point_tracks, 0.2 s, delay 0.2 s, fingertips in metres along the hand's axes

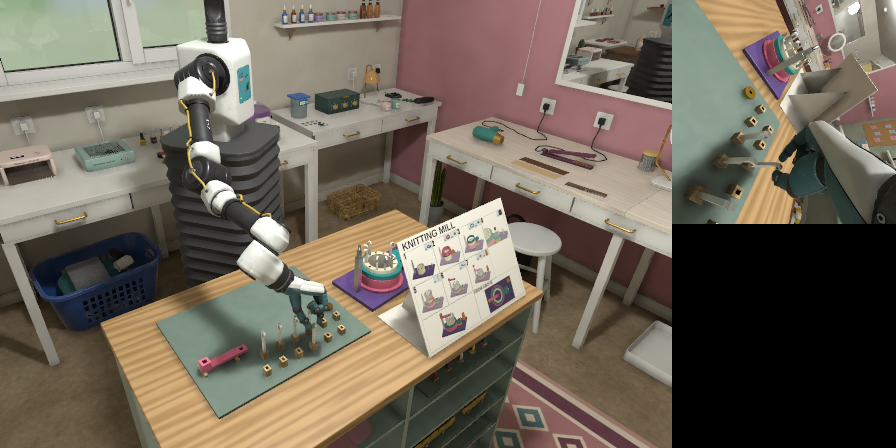R -54 238 1129, 23 95 19, 79 -30 54, 5, tips 15 32 125, 15 62 126, 6 44 74, -10 40 66, -21 39 60. Base. Camera 1672, 2 -86 -51
0: (300.7, 274.7, 1.107)
1: (308.5, 323.1, 1.122)
2: (317.1, 318.8, 1.136)
3 thumb: (0.015, 0.032, 0.125)
4 index: (0.015, 0.062, 0.126)
5 middle: (0.006, 0.044, 0.074)
6 ring: (-0.010, 0.040, 0.066)
7 little: (-0.021, 0.039, 0.060)
base: (0.000, 0.000, 0.000)

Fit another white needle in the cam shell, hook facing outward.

0: (300.6, 274.6, 1.106)
1: (309.3, 322.6, 1.123)
2: (316.0, 319.2, 1.134)
3 thumb: (0.015, 0.038, 0.125)
4 index: (0.016, 0.056, 0.126)
5 middle: (0.007, 0.044, 0.074)
7 little: (-0.022, 0.039, 0.059)
base: (0.000, 0.000, -0.001)
